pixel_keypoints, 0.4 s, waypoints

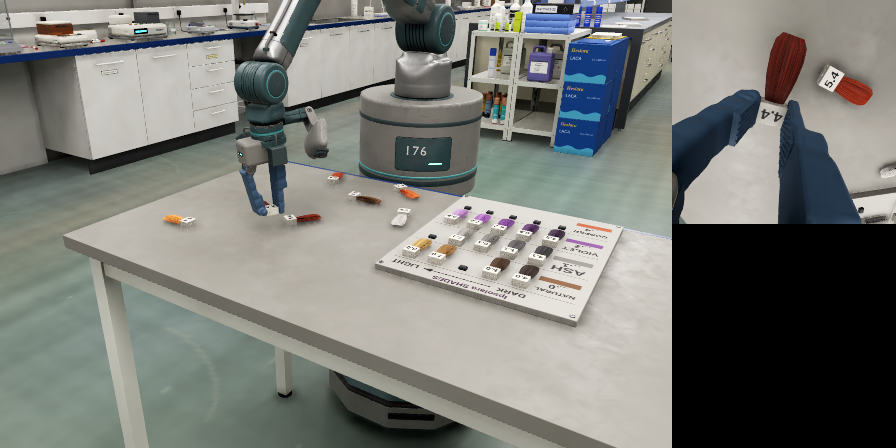R -121 -36 1146, 6 90 43, 84 -28 46, 25. Base. Camera 478, 0 -92 -39

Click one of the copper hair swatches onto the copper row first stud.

R506384499506471504515468490 B500500500
